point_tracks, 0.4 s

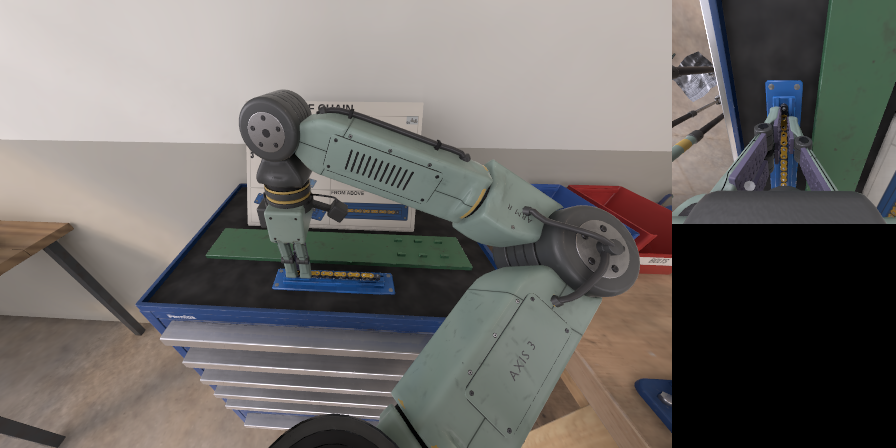R -68 78 415, 0 80 60, 5 -60 80, 7. Base. Head -1 37. Camera 354, 0 -80 -60
0: (290.5, 211.4, 0.342)
1: (296.9, 270.8, 0.404)
2: (299.6, 259.7, 0.426)
base: (0.000, 0.000, 0.000)
head: (-0.020, 0.648)

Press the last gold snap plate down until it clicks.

0: (291.6, 219.4, 0.351)
1: (297.6, 276.6, 0.412)
2: (300.3, 264.9, 0.435)
